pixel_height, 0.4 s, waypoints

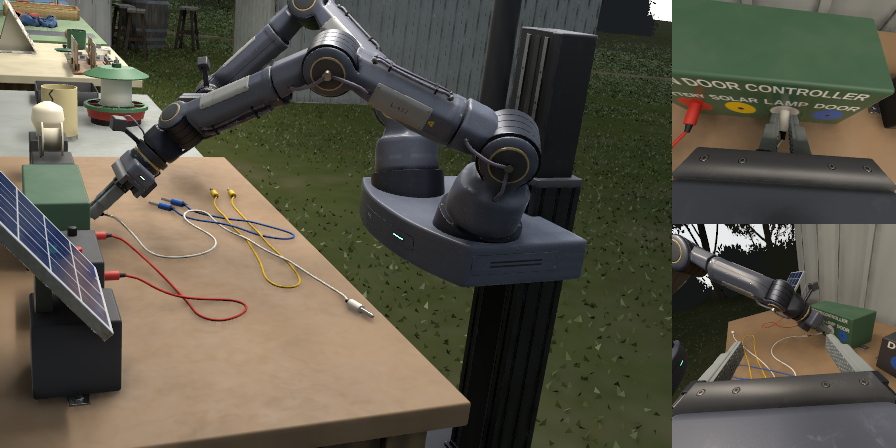R -263 314 1651, 2 7 -100, -100 9 -1, 110. L -400 449 1362, -65 71 -26, -37 0 93, 13. Base. Camera 502, 3 30 95, 100 -9 0

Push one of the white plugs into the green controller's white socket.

R198115188500500500500 L095209053500499501517 B500500500
